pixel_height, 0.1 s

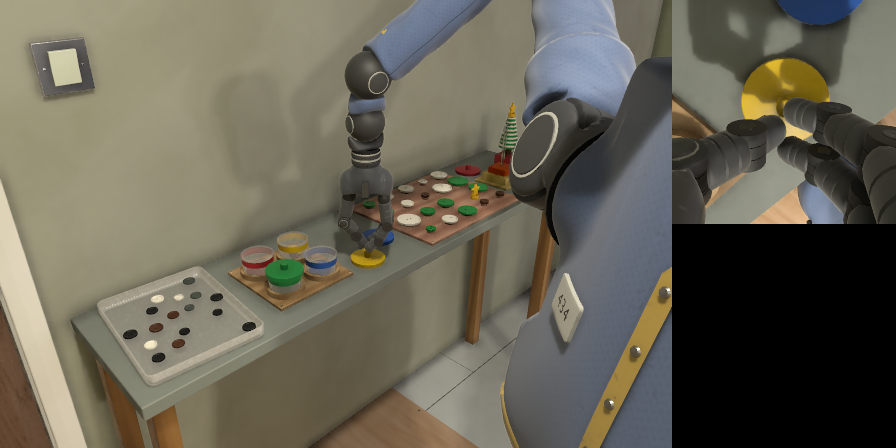R 51 556 1055, 1 100 1, 99 0 -11, 0, tips 0 -10 177, 15 9 178, -15 6 178. Base. Camera 612, -1 44 90, 100 3 0

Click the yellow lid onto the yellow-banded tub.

R366238059t500499499i500501499m500500500 B500500500
